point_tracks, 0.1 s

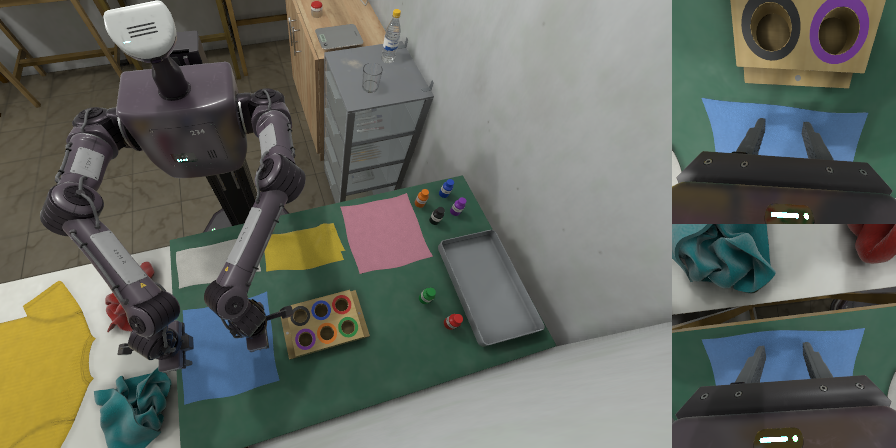R -405 345 895, -3 46 89, -24 -86 44, 53. L -207 305 924, -3 46 89, 23 87 -44, 52. Base. Camera 996, 3 -46 -89
0: (167.2, 343.9, 0.789)
1: (186.2, 364.2, 0.879)
2: (185.2, 336.5, 0.911)
10: (253.2, 323.9, 0.817)
11: (262.9, 345.4, 0.908)
12: (259.4, 319.3, 0.940)
base: (0.000, 0.000, 0.000)

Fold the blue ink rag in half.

0: (168.9, 345.4, 0.797)
1: (187.5, 365.4, 0.887)
2: (186.5, 337.8, 0.920)
10: (254.7, 326.3, 0.825)
11: (264.1, 347.3, 0.916)
12: (260.7, 321.3, 0.948)
